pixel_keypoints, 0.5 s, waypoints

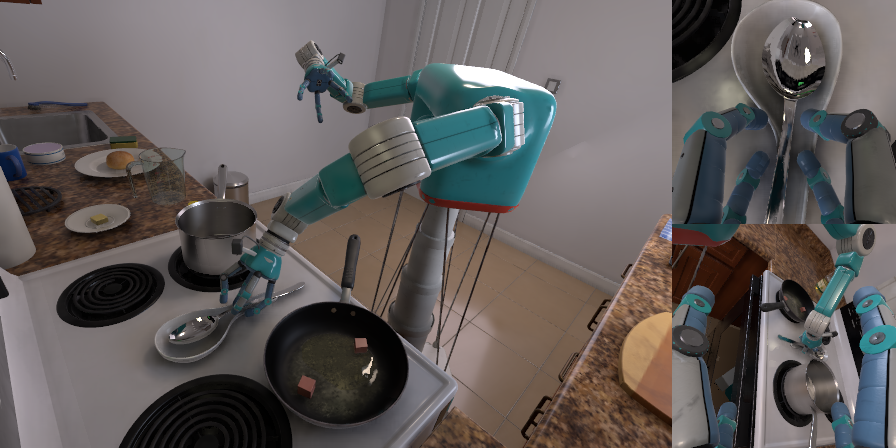R -30 -353 976, 25 81 -54, -94 7 -33, 126, tips 0 -73 123, 72 0 123, 0 72 123, -72 0 123. L -198 161 696, -51 86 -10, -83 -52 -22, 40, tips 0 27 123, 26 0 123, 0 -27 123, -25 0 123. Camera 551, 10 -85 -52

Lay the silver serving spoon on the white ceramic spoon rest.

R479275500 L432534491384598488418626494t500513500i513500500m500487500r483500500
